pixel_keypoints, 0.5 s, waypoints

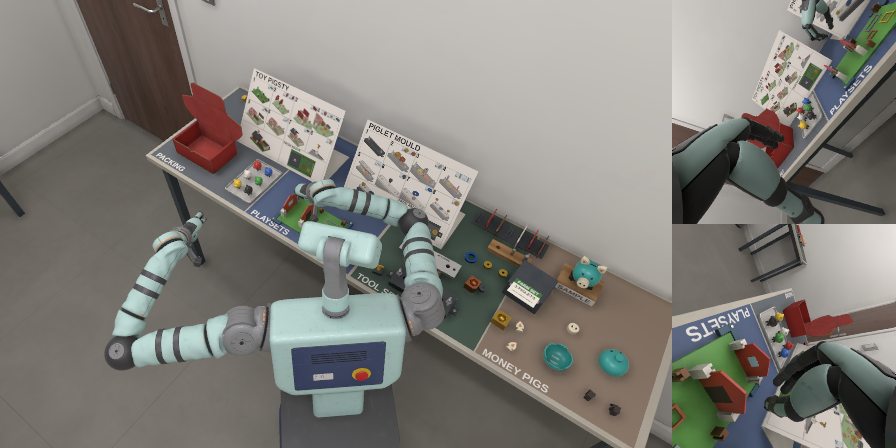R -97 -88 1688, 14 23 96, -84 -49 24, 14, tips 13 26 105, 17 53 105, 3 53 106. L -433 27 1540, -20 24 95, -37 88 -30, 81, tips 13 10 103, 18 -89 104, 3 -90 105. Base. Camera 1420, 2 -60 -80

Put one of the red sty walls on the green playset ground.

R463444500476464499465455501t499500500i500500500m500500500 L357497500t500500500i500500500m500500500 B492483447
